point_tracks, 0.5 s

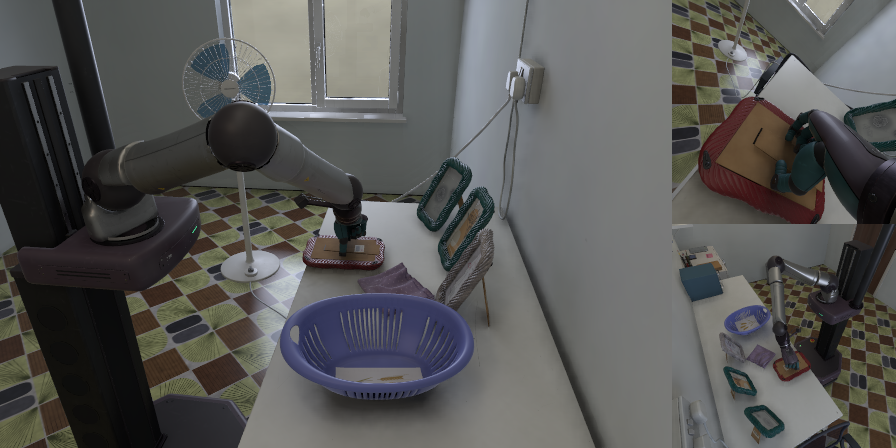R 21 65 1206, 1 89 45, 12 -45 89, 19, tips 16 22 107, 17 70 108, 6 44 67, -10 41 59, -21 41 54. Camera 617, -2 -89 -45
0: (342.9, 205.4, 1.152)
1: (342.3, 252.7, 1.189)
2: (344.0, 245.0, 1.224)
3: (0.016, 0.022, 0.107)
4: (0.017, 0.070, 0.108)
5: (0.006, 0.044, 0.067)
6: (-0.010, 0.041, 0.059)
7: (-0.021, 0.041, 0.054)

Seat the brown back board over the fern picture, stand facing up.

0: (342.7, 206.1, 1.153)
1: (342.1, 253.7, 1.188)
2: (343.9, 245.2, 1.226)
3: (0.015, 0.018, 0.107)
4: (0.016, 0.073, 0.108)
6: (-0.010, 0.042, 0.059)
7: (-0.021, 0.040, 0.054)
